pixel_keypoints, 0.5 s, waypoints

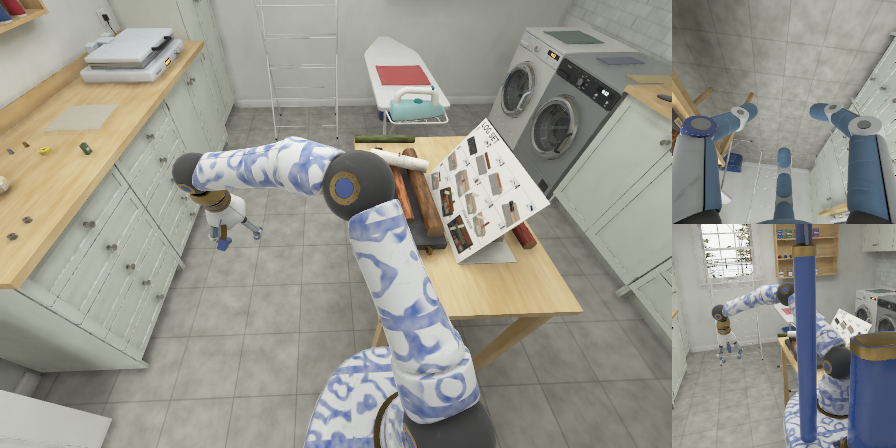R -247 16 755, 5 44 90, -93 -31 20, 69, tips 0 -42 147, 36 21 146, -37 22 147. Base. Head -2 49. Camera 770, 0 -66 -75

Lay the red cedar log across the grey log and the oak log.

R388475498422517498390499500t500499500i501500500m500500500 B501424500 E499500
